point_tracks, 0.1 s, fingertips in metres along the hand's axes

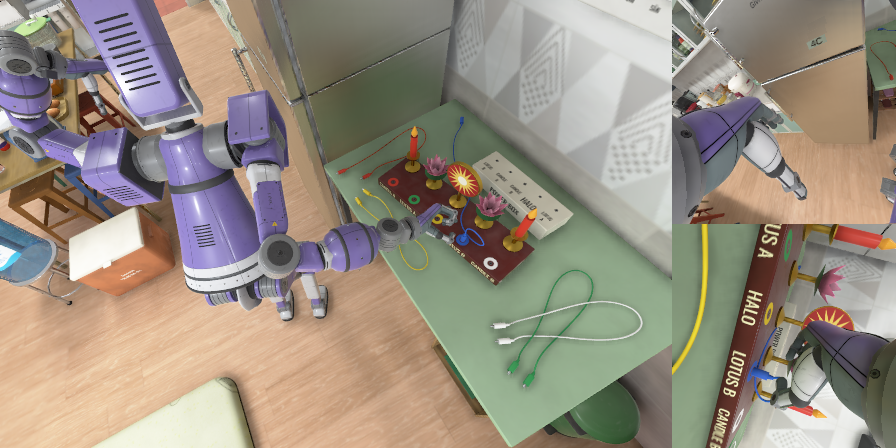R 346 13 910, 93 35 5, 30 -85 43, 19, tips 17 23 106, 17 70 107, 7 44 74, -10 41 66. L -620 -362 912, 17 49 85, -50 79 -36, 96, tips 15 12 123, 21 -106 124, 4 -106 125, -13 -107 122. Base. Camera 924, -17 -49 -85
0: (417.8, 212.7, 0.903)
1: (455.7, 233.7, 0.901)
2: (457.6, 221.9, 0.918)
3 thumb: (0.017, 0.023, 0.106)
4 index: (0.017, 0.070, 0.107)
5 middle: (0.007, 0.044, 0.074)
6 ring: (-0.010, 0.041, 0.066)
10: (82.0, 56.6, 0.810)
11: (102.2, 109.6, 0.892)
12: (132.3, 83.1, 0.933)
13 thumb: (0.015, 0.012, 0.123)
14 index: (0.021, -0.106, 0.124)
15 middle: (0.004, -0.106, 0.125)
16 ring: (-0.013, -0.107, 0.122)
base: (0.000, 0.000, 0.000)

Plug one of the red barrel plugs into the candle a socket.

0: (418.3, 204.8, 0.906)
1: (453.5, 230.9, 0.897)
2: (457.7, 219.6, 0.912)
3 thumb: (0.017, 0.022, 0.106)
4 index: (0.016, 0.071, 0.107)
6 ring: (-0.010, 0.041, 0.065)
10: (82.0, 56.6, 0.810)
11: (102.2, 109.5, 0.892)
12: (132.4, 83.1, 0.933)
